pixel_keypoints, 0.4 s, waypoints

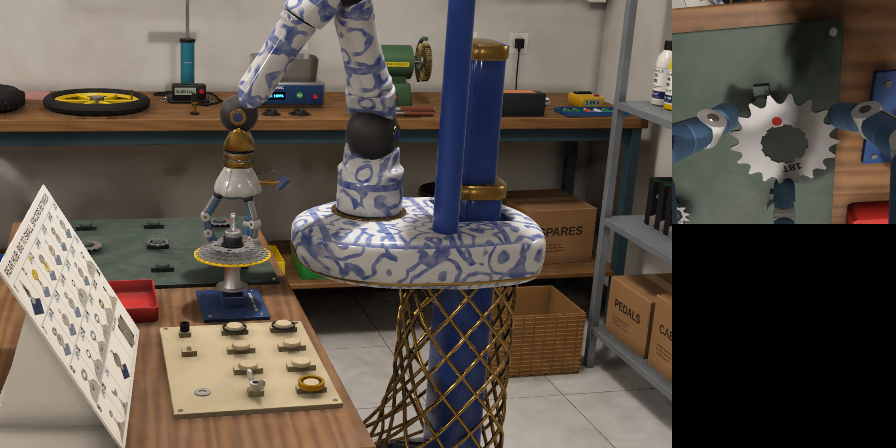R -198 28 2057, -4 96 28, -37 25 -90, 72, tips 0 -43 146, 38 22 146, -38 22 146. Base. Camera 689, 4 -96 -28

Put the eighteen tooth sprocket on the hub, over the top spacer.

R400366435410453433387466439t500502501i498498500m502498500 B500500500
